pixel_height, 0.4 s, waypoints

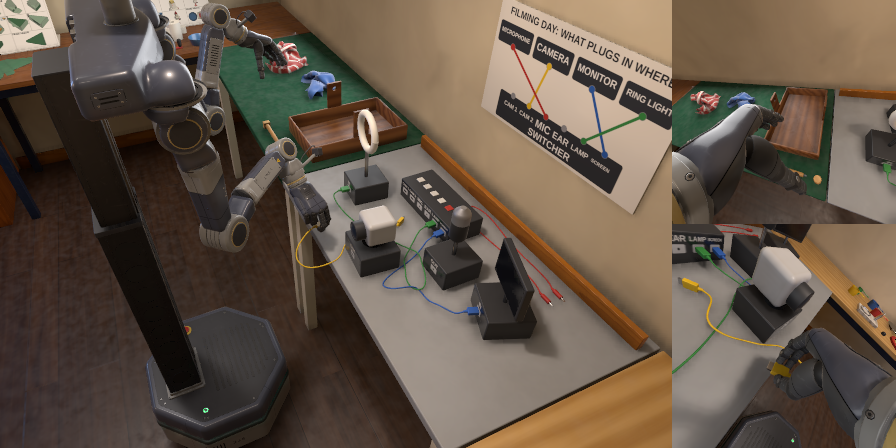R -62 935 1053, 8 100 5, 63 -1 -77, 14, tips 14 33 124, 23 61 125, 4 61 124, -10 43 56, -22 42 51. L -212 650 1487, 36 91 -21, -51 0 -86, 96, tips 15 12 123, 21 -106 124, 4 -106 125, -13 -107 122, -28 -104 102. Base. Camera 1011, -1 67 75, 100 1 0

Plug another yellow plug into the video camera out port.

R333246053502531498487t504537481i498481492m502483491r500500500l501499501 L272067361500500500500 B500500500
